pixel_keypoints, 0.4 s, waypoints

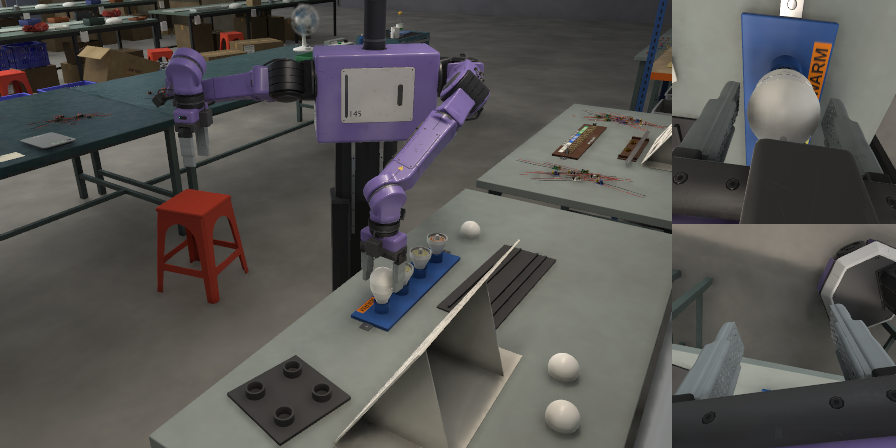R -340 -166 1384, 1 90 43, 18 -42 89, 75. L 106 127 1296, 1 90 43, -77 -27 58, 73. Base. Camera 770, -1 -90 -43

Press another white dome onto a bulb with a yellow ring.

R355329501352411502368392501 L550409450533479452565495453 B500500500
